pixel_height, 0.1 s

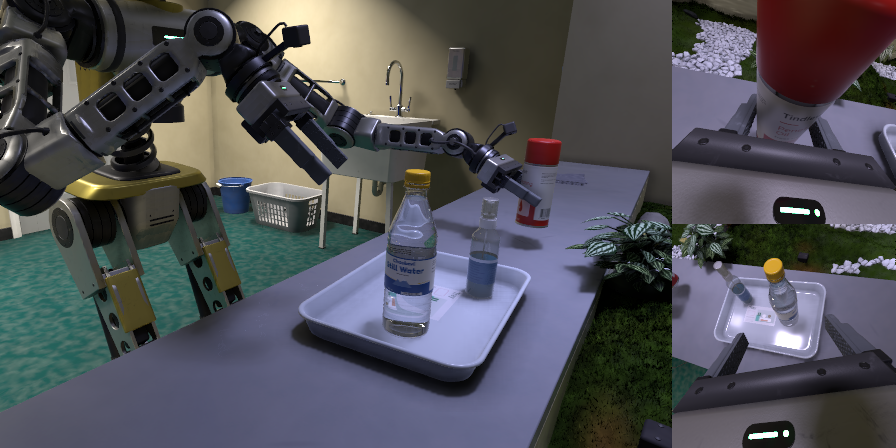R -6 100 603, 71 69 -13, -18 0 -98, 108. L 427 213 959, 72 43 -55, -61 0 -80, 65. Camera 321, 1 28 96, 100 -3 0

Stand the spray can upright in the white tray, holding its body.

R328163220 L537196109500500500490
